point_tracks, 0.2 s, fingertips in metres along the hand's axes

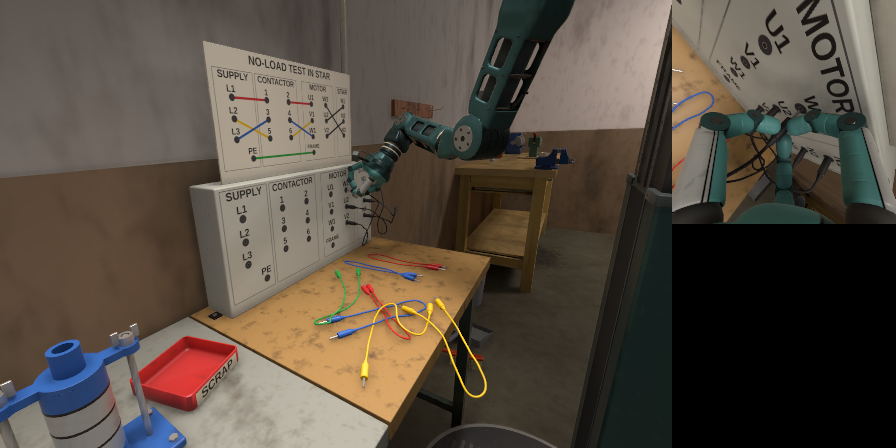R 57 -99 972, -56 57 60, 20 -61 77, 11, tips 0 -13 136, 11 6 134, -13 7 136. Base. Camera 381, -4 -96 -27
0: (378.5, 164.7, 0.900)
1: (352.6, 193.7, 0.960)
2: (354.2, 188.5, 0.984)
3 thumb: (0.000, -0.013, 0.136)
4 index: (0.011, 0.006, 0.134)
5 middle: (-0.013, 0.007, 0.136)
base: (0.000, 0.000, 0.000)

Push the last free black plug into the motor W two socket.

0: (377.2, 164.7, 0.902)
1: (351.6, 193.4, 0.963)
2: (353.1, 188.7, 0.984)
3 thumb: (0.000, -0.011, 0.135)
5 middle: (-0.011, 0.004, 0.134)
